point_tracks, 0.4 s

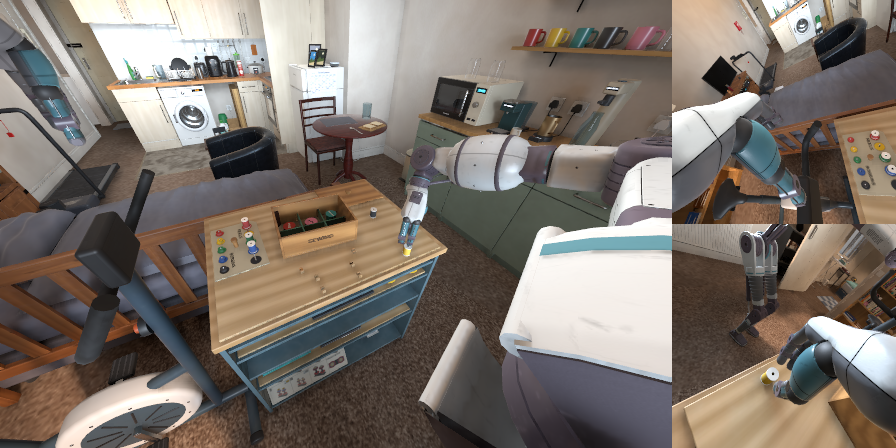R 252 40 777, 0 77 64, -50 55 -66, 32, tips 21 32 153, 33 84 155, 9 84 155. L -490 -179 411, 0 76 65, 73 44 -52, 119, tips 22 14 152, 30 -130 154, 6 -130 154. Camera 619, 0 -77 -64
0: (415.8, 206.2, 0.700)
1: (409.8, 230.2, 0.794)
2: (405.6, 238.9, 0.760)
3: (0.021, 0.032, 0.153)
4: (0.033, 0.084, 0.155)
5: (0.009, 0.084, 0.155)
10: (6.0, 41.0, 0.333)
11: (72.6, 134.3, 0.375)
12: (64.0, 117.8, 0.447)
13: (0.022, 0.014, 0.152)
14: (0.030, -0.130, 0.154)
15: (0.006, -0.130, 0.154)

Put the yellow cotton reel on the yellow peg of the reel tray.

0: (416.3, 209.5, 0.702)
1: (410.4, 233.0, 0.796)
2: (406.1, 241.8, 0.762)
4: (0.033, 0.083, 0.155)
5: (0.009, 0.084, 0.154)
10: (6.1, 40.9, 0.333)
11: (72.7, 134.2, 0.375)
12: (64.1, 117.8, 0.447)
